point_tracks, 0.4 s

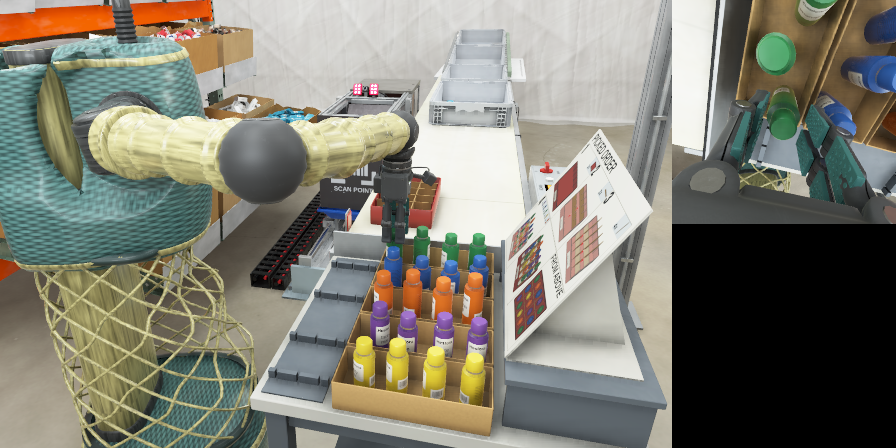R 135 15 1202, 2 91 41, -26 41 -88, 42. Base. Camera 631, -2 -91 -41
0: (395.6, 179.9, 1.152)
1: (396.6, 224.1, 1.229)
2: (392.1, 235.5, 1.175)
base: (0.000, 0.000, 0.000)

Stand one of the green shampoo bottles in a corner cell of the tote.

0: (395.5, 180.0, 1.152)
1: (395.1, 227.7, 1.212)
2: (393.5, 231.8, 1.192)
